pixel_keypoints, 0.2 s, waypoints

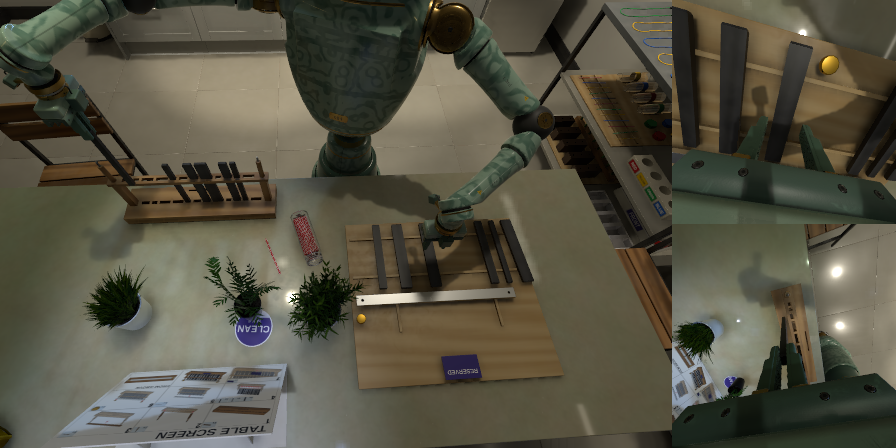R -600 -221 820, -2 49 87, -5 -87 49, 9. L 299 63 1030, -1 48 88, 100 -5 3, 45. Base. Camera 1013, 2 -48 -88

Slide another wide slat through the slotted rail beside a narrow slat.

R222293515255359516257351511 L604510534 B500500500
